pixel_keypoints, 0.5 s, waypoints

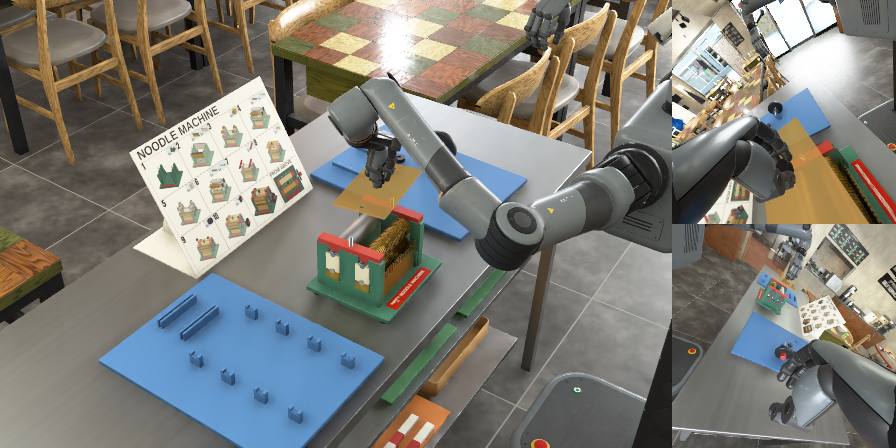R 535 -457 2146, 1 80 59, -82 35 -46, 31, tips 17 23 123, 26 70 125, 6 70 125, -15 70 121. L 87 -91 1701, 0 80 60, -44 54 -72, 14, tips 17 -34 122, 25 -63 124, 6 -66 125, -14 -59 121. Base. Camera 1172, 0 -81 -59

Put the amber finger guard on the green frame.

R717159500t500500500i500500500m500500500r500500500 L537391504533472506538465500t503476490i499514495m500511496r500499500 B500500500
